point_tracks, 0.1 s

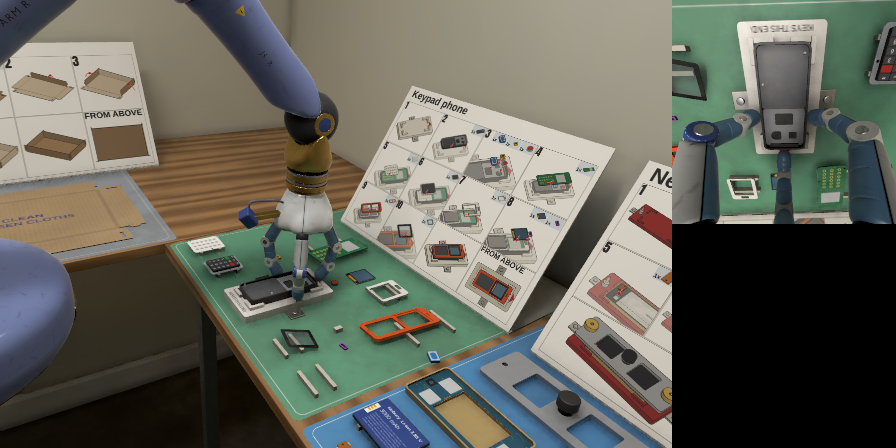R -58 83 841, -10 90 42, -2 -42 91, 60, tips 0 -39 147, 34 19 146, -32 18 146. Camera 1293, 7 -90 -44
0: (303.7, 205.3, 0.791)
1: (297.1, 289.6, 0.805)
2: (299.1, 263.4, 0.877)
3: (0.000, -0.039, 0.147)
4: (0.034, 0.019, 0.146)
5: (-0.032, 0.018, 0.146)

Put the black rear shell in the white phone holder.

0: (303.9, 201.7, 0.789)
1: (297.3, 286.4, 0.802)
2: (299.3, 260.2, 0.875)
3: (0.000, -0.040, 0.146)
5: (-0.034, 0.019, 0.147)
